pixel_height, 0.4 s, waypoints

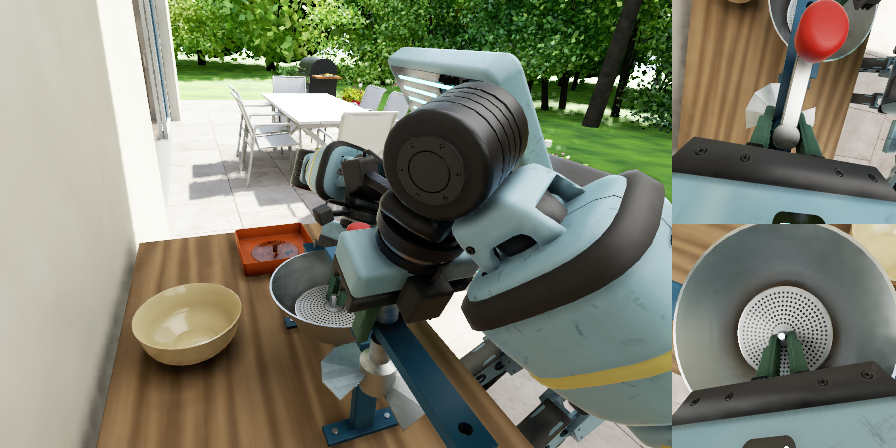R 20 393 537, -23 91 -34, -79 2 61, 12. L 54 254 302, -11 94 32, 94 0 34, 28. Base. Camera 544, 2 43 90, 100 -4 0

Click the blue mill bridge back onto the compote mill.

R337301137501500500488 L379322292500500500472
